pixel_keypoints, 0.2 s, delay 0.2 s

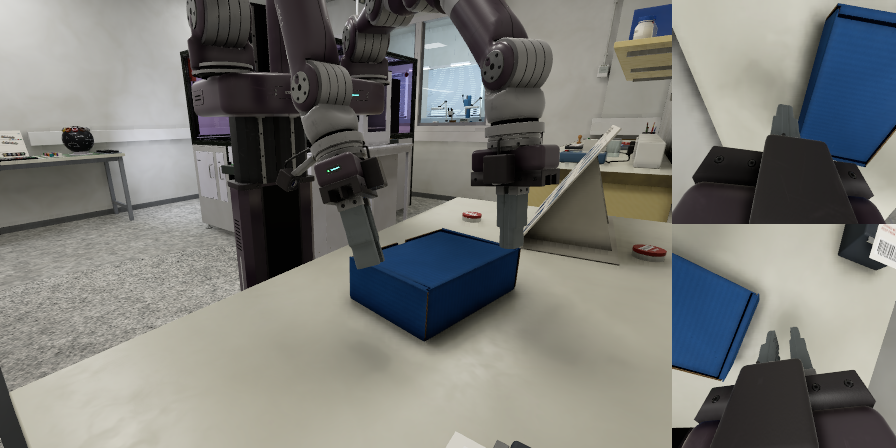R 41 40 432, 27 96 -7, -31 1 -95, 19. L 241 20 475, 6 99 15, -58 -9 81, 0. Base. Camera 283, -2 -96 -28

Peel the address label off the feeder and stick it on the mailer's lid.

R502412488532547481525551479 L676389499 B500500500
